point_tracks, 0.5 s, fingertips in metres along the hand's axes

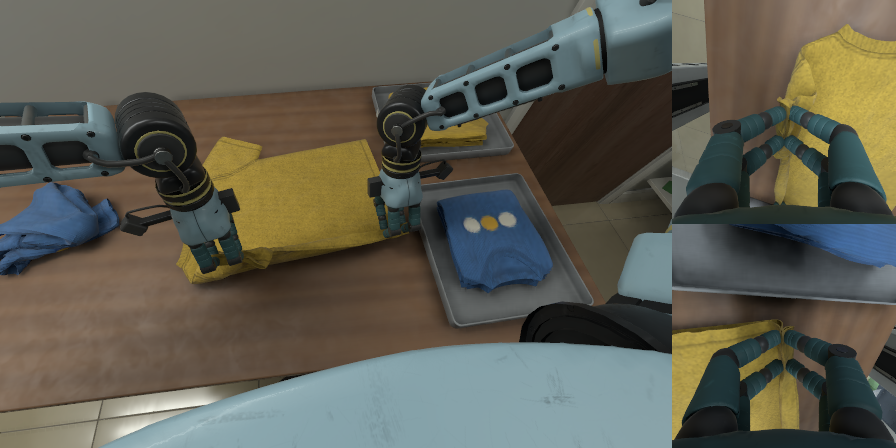R 112 6 577, 7 71 70, 24 67 -70, 0, tips 19 -9 128, 19 7 128, -19 9 129, -19 -8 128. L -175 49 481, 5 64 77, -35 -71 61, 0, tips 19 10 128, 19 -5 127, -19 -7 128, -19 8 128. Base. Head -14 60. Camera 541, 0 -50 -87
0: (398.7, 174.5, 0.492)
1: (391.7, 222.6, 0.584)
2: (395.6, 229.7, 0.570)
3 thumb: (0.019, -0.009, 0.128)
4 index: (0.019, 0.007, 0.128)
5 middle: (-0.019, 0.009, 0.129)
6 ring: (-0.019, -0.008, 0.128)
10: (194.5, 201.9, 0.389)
11: (224.1, 249.3, 0.487)
12: (225.7, 259.0, 0.475)
13 thumb: (0.019, 0.010, 0.128)
14 index: (0.019, -0.005, 0.127)
15 middle: (-0.019, -0.007, 0.128)
16 ring: (-0.019, 0.008, 0.128)
base: (0.000, 0.000, 0.000)
head: (-0.250, 1.049)

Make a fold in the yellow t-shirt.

0: (392.6, 164.7, 0.510)
1: (390.0, 218.7, 0.589)
2: (393.9, 224.5, 0.573)
3 thumb: (0.019, 0.011, 0.117)
4 index: (0.019, -0.022, 0.107)
5 middle: (-0.019, -0.023, 0.106)
6 ring: (-0.019, 0.023, 0.107)
10: (196.5, 171.9, 0.427)
11: (225.8, 227.5, 0.517)
12: (223.6, 235.8, 0.502)
13 thumb: (0.019, -0.011, 0.117)
14 index: (0.019, 0.023, 0.107)
15 middle: (-0.019, 0.023, 0.106)
16 ring: (-0.019, -0.022, 0.107)
head: (-0.253, 1.048)
